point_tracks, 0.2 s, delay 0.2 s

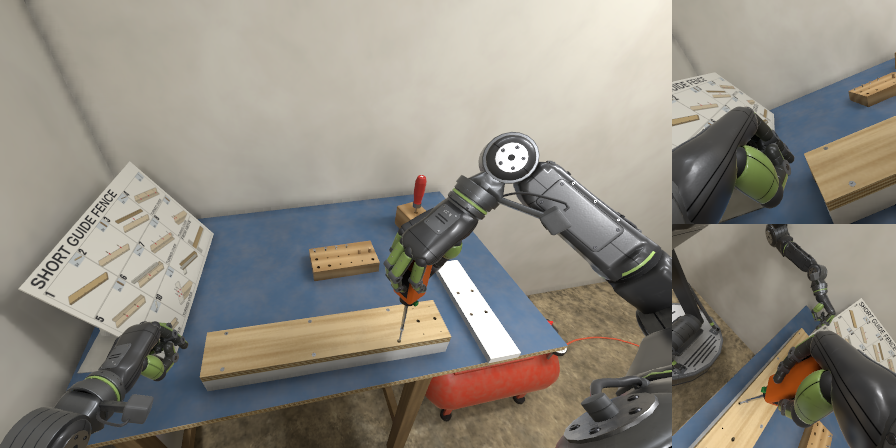R 138 97 507, -4 77 64, -90 26 -35, 23, tips 0 25 122, 21 51 121, 4 75 126, -11 79 121, -28 67 110. L -287 225 582, 28 34 90, 16 91 -40, 0, tips 21 -44 80, 17 -48 124, 6 -44 75, -10 -40 66, -22 -38 59. Base. Camera 1448, 0 -78 -63
0: (439.4, 226.5, 0.430)
1: (431.4, 278.7, 0.515)
2: (410.1, 287.3, 0.499)
3: (0.000, 0.025, 0.122)
4: (0.021, 0.051, 0.121)
5: (0.004, 0.075, 0.126)
6: (-0.011, 0.079, 0.121)
7: (-0.028, 0.067, 0.110)
10: (122.9, 345.1, 0.474)
11: (179.9, 350.6, 0.578)
12: (180.3, 339.1, 0.586)
13: (0.021, -0.044, 0.080)
14: (0.017, -0.048, 0.124)
15: (0.006, -0.044, 0.075)
16: (-0.010, -0.040, 0.066)
17: (-0.022, -0.038, 0.059)
base: (0.000, 0.000, 0.000)

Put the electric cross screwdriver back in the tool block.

0: (439.5, 228.4, 0.431)
1: (427.8, 281.5, 0.513)
2: (413.9, 287.2, 0.503)
3: (0.010, 0.072, 0.100)
4: (0.020, 0.051, 0.121)
5: (0.005, 0.045, 0.113)
6: (-0.011, 0.071, 0.120)
7: (-0.019, 0.064, 0.108)
10: (122.8, 345.1, 0.474)
11: (179.9, 350.5, 0.578)
12: (180.3, 339.1, 0.586)
13: (0.022, -0.044, 0.080)
14: (0.017, -0.047, 0.125)
15: (0.006, -0.043, 0.075)
16: (-0.010, -0.040, 0.067)
17: (-0.022, -0.038, 0.060)
base: (0.000, 0.000, -0.001)
